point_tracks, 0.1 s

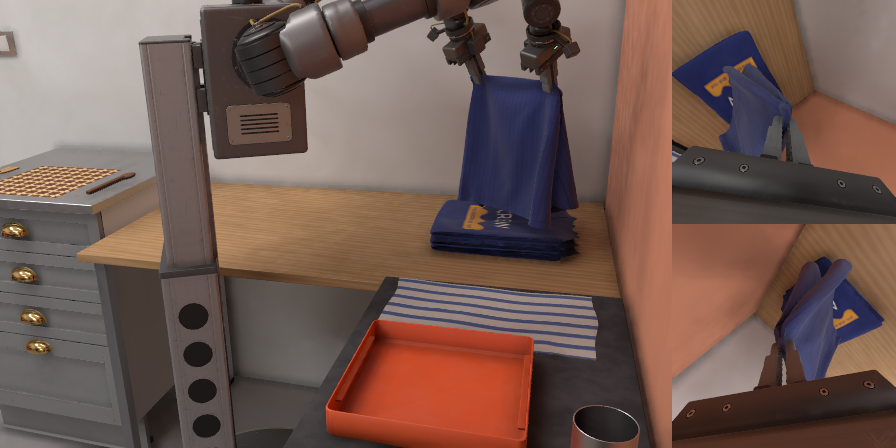R 474 -309 1474, 32 63 71, -72 64 -25, 7. L 357 -364 1652, 45 72 53, 72 -65 26, 7. Base. Camera 628, -4 -94 -33
0: (543.7, 38.7, 1.390)
1: (552.9, 80.0, 1.478)
2: (545.1, 87.2, 1.471)
10: (461.9, 34.4, 1.589)
11: (482.6, 73.1, 1.656)
12: (475.3, 79.6, 1.649)
base: (0.000, 0.000, 0.000)

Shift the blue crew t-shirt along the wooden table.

0: (543.6, 38.6, 1.390)
1: (552.9, 79.8, 1.478)
2: (545.0, 87.1, 1.471)
10: (461.8, 34.3, 1.589)
11: (482.6, 72.9, 1.656)
12: (475.2, 79.5, 1.649)
